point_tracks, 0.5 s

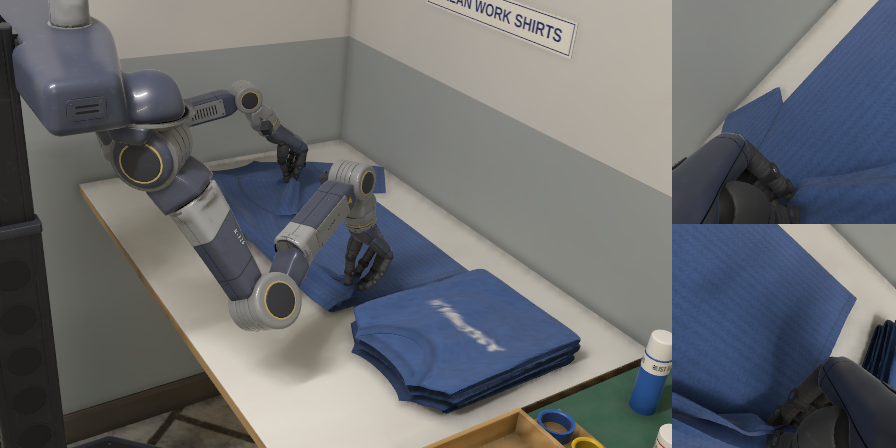R 36 110 1603, -35 89 28, 77 11 63, 0, tips 15 36 125, 21 50 126, 3 52 127, -13 47 122, -27 49 110. L -111 -115 1988, -7 88 47, -95 8 -29, 0, tips 14 -39 125, 21 -53 126, 2 -48 125, -13 -47 121, -28 -49 109. Base. Camera 1692, 7 -88 -47
0: (375.0, 224.4, 1.570)
1: (349.2, 278.1, 1.597)
2: (356.8, 278.7, 1.609)
3: (0.015, 0.036, 0.125)
4: (0.021, 0.050, 0.126)
5: (0.003, 0.052, 0.127)
6: (-0.013, 0.047, 0.122)
7: (-0.027, 0.049, 0.110)
10: (292.0, 130.8, 1.931)
11: (286.1, 176.5, 1.985)
12: (293.9, 175.9, 1.991)
13: (0.014, -0.039, 0.125)
14: (0.021, -0.053, 0.126)
15: (0.002, -0.048, 0.125)
16: (-0.013, -0.047, 0.121)
17: (-0.028, -0.049, 0.109)
base: (0.000, 0.000, 0.000)

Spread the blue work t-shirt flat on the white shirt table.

3: (0.020, 0.079, 0.102)
4: (0.018, 0.027, 0.114)
5: (0.005, 0.036, 0.119)
6: (-0.013, 0.048, 0.122)
10: (290.4, 124.2, 1.922)
11: (284.4, 170.3, 1.976)
12: (292.3, 169.8, 1.982)
13: (0.020, -0.081, 0.102)
14: (0.019, -0.028, 0.114)
15: (0.006, -0.037, 0.119)
16: (-0.012, -0.047, 0.121)
17: (-0.027, -0.049, 0.109)
